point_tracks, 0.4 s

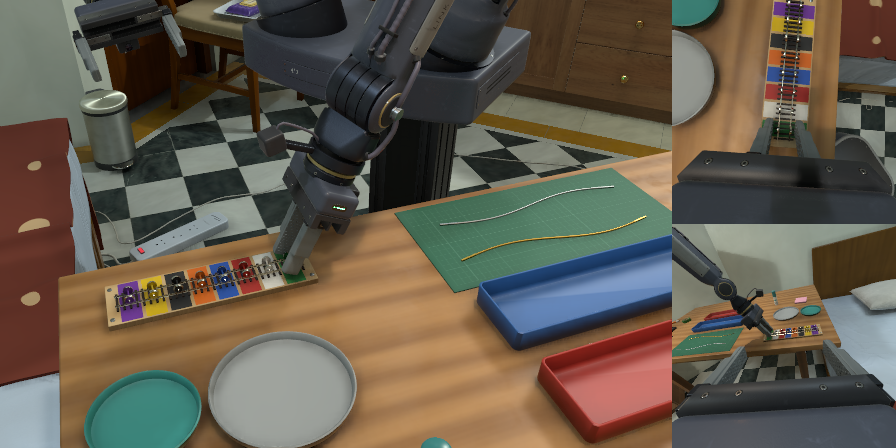R -275 -230 885, 45 73 -52, -89 35 -28, 110. L -60 38 794, -41 82 40, -34 -55 76, 30. Camera 523, 0 -81 -59
0: (114.2, 9.5, 0.947)
1: (182.1, 44.6, 0.903)
2: (90.5, 70.8, 0.867)
10: (326.5, 172.1, 0.746)
11: (281.5, 242.0, 0.813)
12: (293.1, 265.7, 0.775)

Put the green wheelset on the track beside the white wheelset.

0: (114.2, 9.5, 0.947)
1: (182.1, 44.5, 0.903)
2: (90.5, 70.7, 0.867)
10: (327.9, 155.8, 0.734)
11: (282.1, 228.1, 0.802)
12: (294.0, 251.5, 0.763)
